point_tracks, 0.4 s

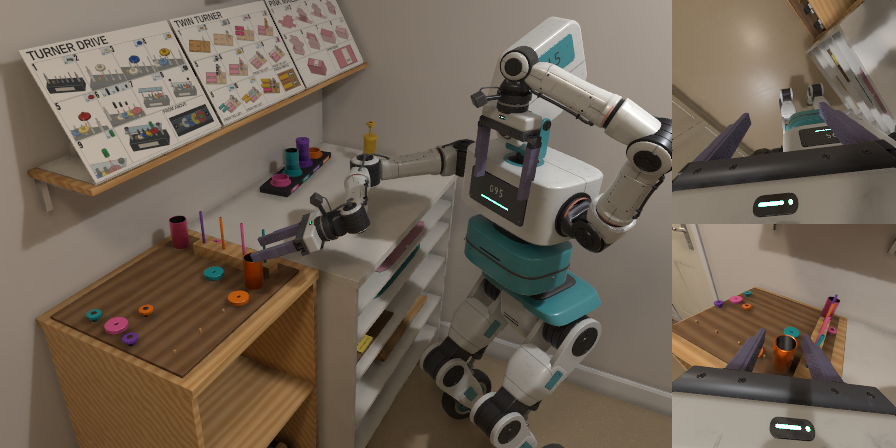R -191 62 1449, -92 29 27, 10 -48 87, 68. L 363 -92 1267, 0 88 48, -47 -43 77, 128. Base. Camera 876, 0 -88 -48
0: (302.2, 233.9, 1.416)
1: (255.3, 257.0, 1.410)
2: (263.1, 238.9, 1.487)
10: (507.8, 129.1, 1.210)
11: (477.4, 169.2, 1.324)
12: (523.9, 194.1, 1.210)
base: (0.000, 0.000, 0.000)

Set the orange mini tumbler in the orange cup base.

0: (301.5, 235.0, 1.424)
1: (254.9, 258.0, 1.418)
2: (262.7, 240.0, 1.495)
10: (507.7, 129.2, 1.210)
11: (477.4, 169.3, 1.324)
12: (523.9, 194.1, 1.210)
